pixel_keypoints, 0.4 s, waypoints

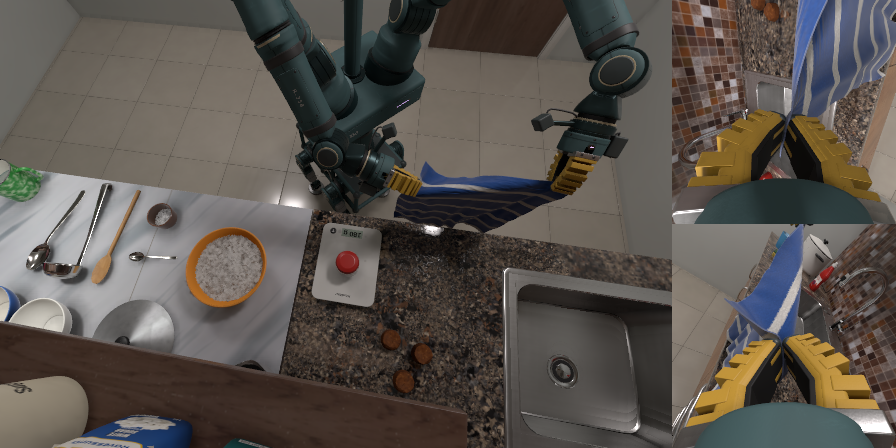R 168 -84 654, 92 38 13, -5 41 -91, 0. L 432 -74 580, -18 88 44, 28 -38 88, 0. Camera 840, -3 -34 -94

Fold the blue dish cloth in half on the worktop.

R523439494570470504572473513 L757380492721470493725476493
